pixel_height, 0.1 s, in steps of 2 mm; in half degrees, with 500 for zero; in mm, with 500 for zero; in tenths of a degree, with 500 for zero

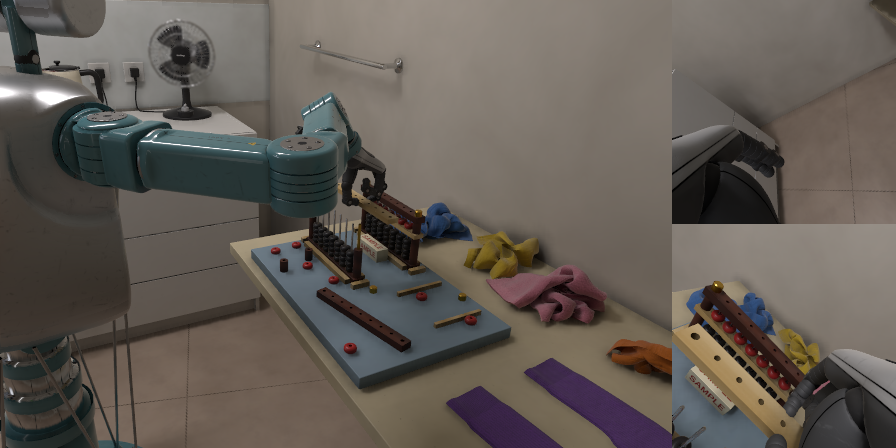R 73 402 1009, 1 100 -1, 86 0 52, 10, tips 18 29 107, 18 63 109, 7 45 62. L -641 561 1307, -8 99 -11, -60 -14 -79, 96, tips 15 12 123, 21 -106 124, 4 -106 125. Base. Camera 1385, 2 40 92, 100 -4 0

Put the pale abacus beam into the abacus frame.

R346199491501499502490t500509495i502488494m500500500 L085209412 B500500500
